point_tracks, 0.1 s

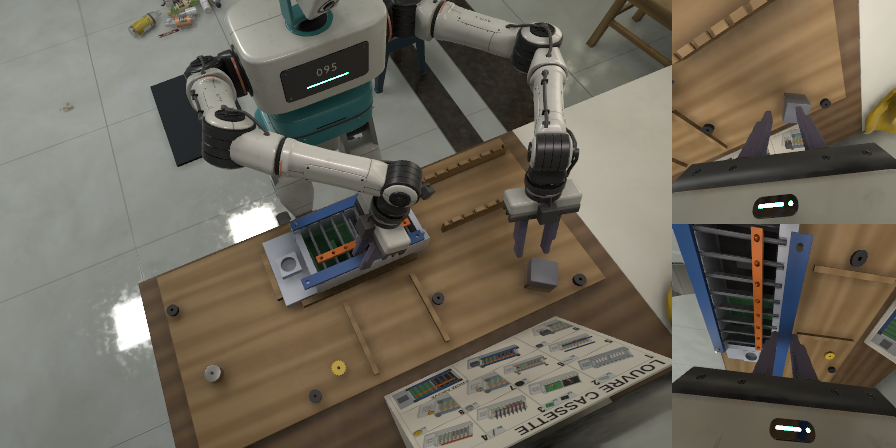R 56 71 936, -20 53 82, 38 82 -43, 23. L 418 51 945, 19 68 71, 98 -16 -11, 44. Base. Camera 1006, -7 -44 -89
0: (377.3, 227.0, 0.837)
1: (357.2, 248.1, 0.945)
2: (365.5, 265.4, 0.926)
10: (538.5, 207.7, 0.859)
11: (546.3, 244.7, 0.941)
12: (515.5, 249.4, 0.948)
base: (0.000, 0.000, 0.000)

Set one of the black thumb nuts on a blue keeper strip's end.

0: (385.5, 220.6, 0.855)
1: (365.3, 242.5, 0.962)
2: (372.6, 257.4, 0.946)
10: (568.4, 215.8, 0.858)
11: (574.7, 252.2, 0.938)
12: (545.8, 260.9, 0.938)
